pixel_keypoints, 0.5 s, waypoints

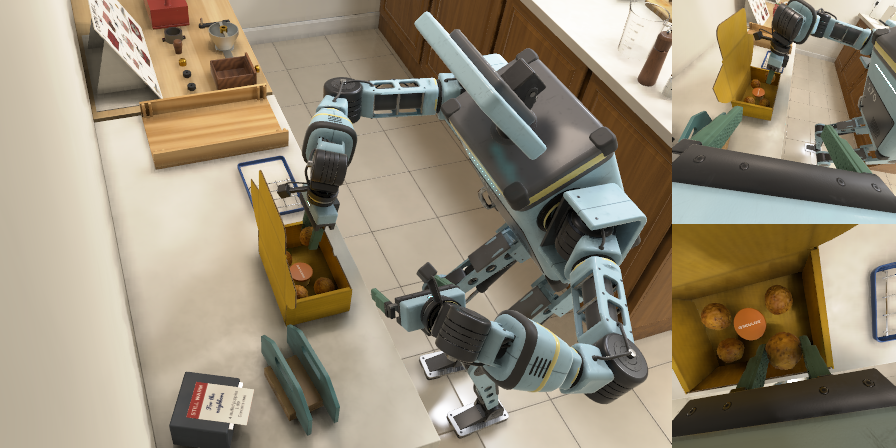R -61 29 1623, -22 72 66, -34 -69 63, 43. L 130 118 1282, -33 -26 91, 94 -20 29, 110. Base. Camera 1283, 6 -69 -72

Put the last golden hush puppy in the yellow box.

R483489529476555529469530526 L599630500 B500500500
